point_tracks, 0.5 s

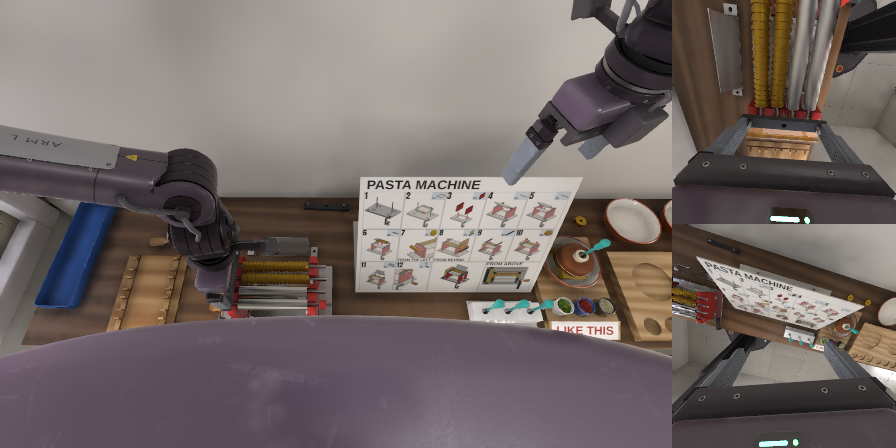R 277 -81 412, 0 45 89, 94 -31 16, 110. L -209 102 628, -12 45 89, 0 89 -45, 101. Base. Head 0 63. Camera 768, 0 -45 -89
0: (627.9, 79.8, 0.305)
1: (508.2, 173.9, 0.402)
2: (593.2, 145.9, 0.422)
10: (214.4, 252.7, 0.522)
11: (222.7, 306.6, 0.601)
12: (232.2, 246.8, 0.656)
base: (0.000, 0.000, 0.000)
head: (-0.001, 1.099)

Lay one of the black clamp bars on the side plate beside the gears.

0: (628.0, 79.8, 0.305)
1: (508.3, 173.9, 0.402)
2: (593.2, 145.9, 0.422)
10: (216.7, 255.3, 0.533)
11: (225.0, 305.3, 0.614)
12: (233.5, 251.1, 0.664)
